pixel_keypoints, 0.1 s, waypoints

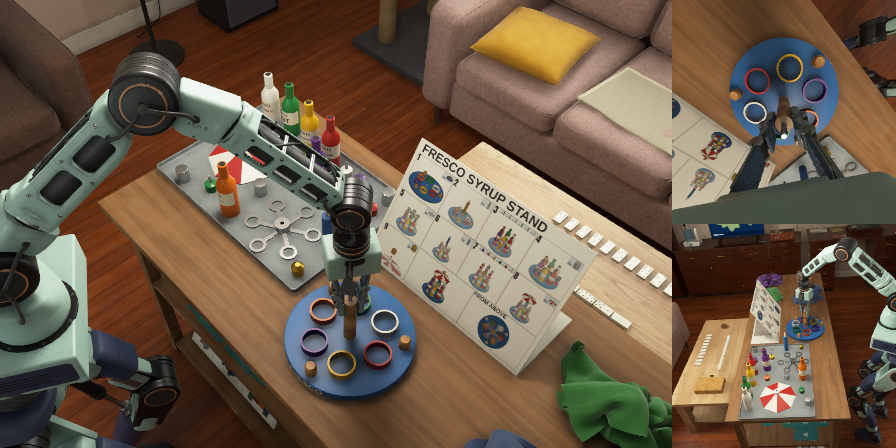R 27 151 1249, 1 65 76, -98 15 -12, 24. Base. Camera 1184, -1 -65 -76

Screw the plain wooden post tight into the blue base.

R514559500518621494509612505 B500500500
